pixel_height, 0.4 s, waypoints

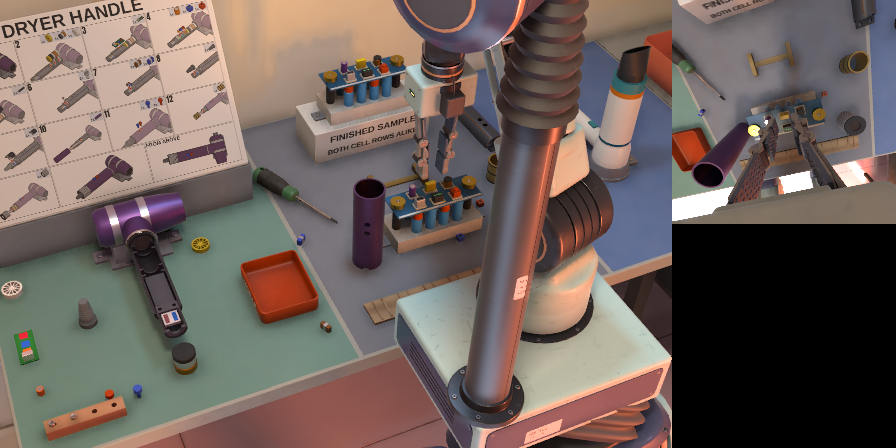R 158 988 1201, -1 100 1, 92 0 39, 23. Base. Camera 1125, 0 68 73, 100 0 0

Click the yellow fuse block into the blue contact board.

R432159142500500500499 B500500500
